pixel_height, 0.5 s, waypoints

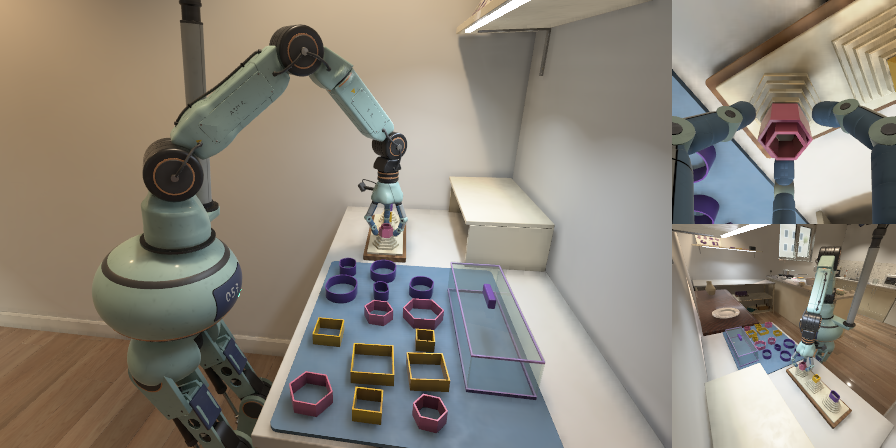R 140 447 1038, -1 100 0, 94 1 35, 50, tips 0 -33 146, 29 17 146, -28 17 146. Base. Camera 525, -1 38 92, 100 2 0

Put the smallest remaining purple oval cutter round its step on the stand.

R385223094499501500504t500498500i502501500m498501500 B500500500
